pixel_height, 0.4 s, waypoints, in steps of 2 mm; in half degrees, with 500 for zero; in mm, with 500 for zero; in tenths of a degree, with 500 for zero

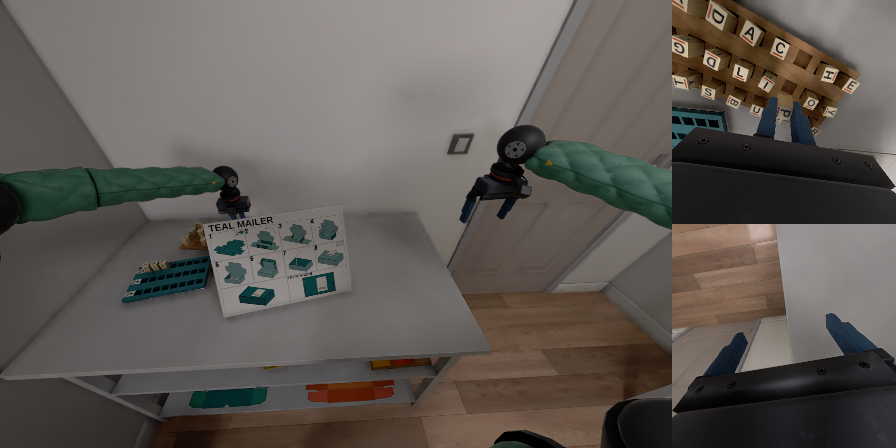R 429 397 521, 0 100 0, -99 0 -15, 110. L -394 584 716, 0 100 0, 99 0 14, 19. Base. Camera 1478, 0 63 77, 100 0 0

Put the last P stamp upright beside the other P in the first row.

R482215541500500500500 L219226458499448500490 B500500500
